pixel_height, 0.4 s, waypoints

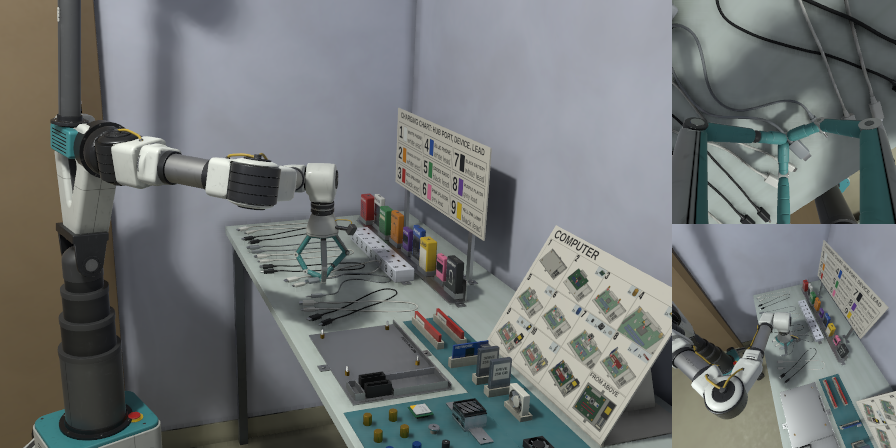R -27 789 1885, 0 100 0, -82 0 -58, 2, tips 0 -3 166, 10 6 168, -7 3 166. Base. Camera 796, 0 31 95, 100 -1 0

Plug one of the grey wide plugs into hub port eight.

R321283017500500500498t500502499i495496497m503499498 B500500500
